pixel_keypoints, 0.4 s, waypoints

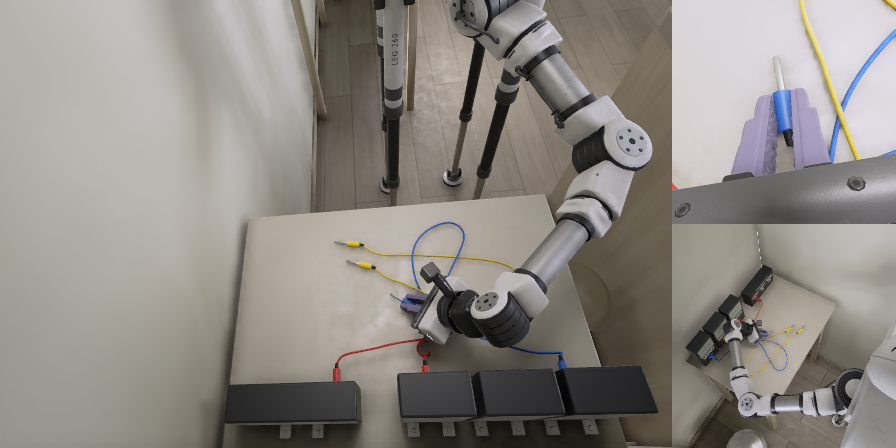R 147 158 772, -41 9 91, 56 -76 33, 12. Base. Camera 782, -14 -48 -87

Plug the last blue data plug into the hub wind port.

R598610452552615455557601452 B500500500
